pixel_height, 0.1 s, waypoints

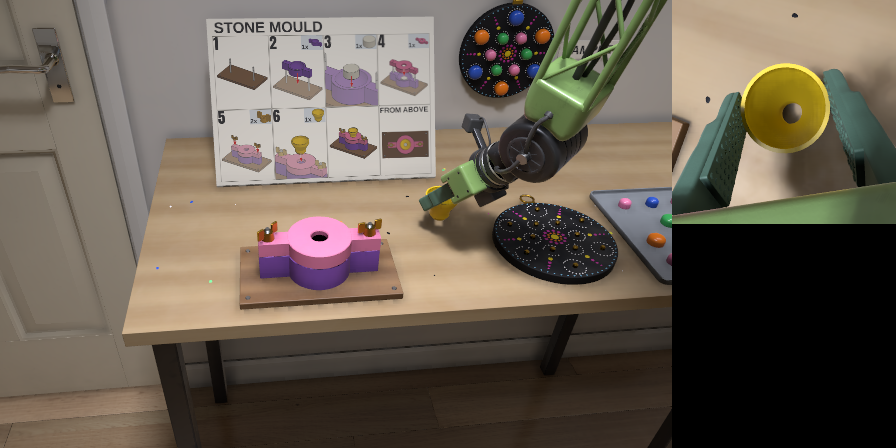R 189 551 805, -40 75 52, 79 0 61, 55. Base. Camera 605, 2 60 80, 100 -3 0

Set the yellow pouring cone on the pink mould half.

R422193074500491500496 B500500500
